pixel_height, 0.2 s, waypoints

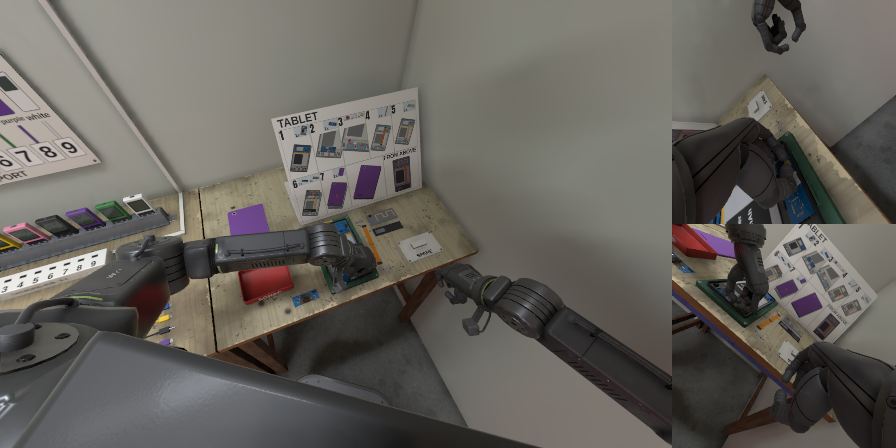R 248 578 224, -2 100 4, -36 -5 93, 3, tips 14 28 90, 15 51 92, 5 36 62, -8 34 56, -18 32 50. L 60 625 288, -5 100 -2, -93 -5 -37, 0, tips 14 -30 91, 15 -48 92, 6 -37 57, -8 -35 51, -18 -34 46. Base. Head 13 54. Camera 641, 0 81 58, 100 0 0

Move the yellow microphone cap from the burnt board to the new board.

R443289063500500500499t500500500i500500500m500500500r500500500l500500500 L358271024500501500501t500501500i500498500m500500500r500500500l500500500 B500500500
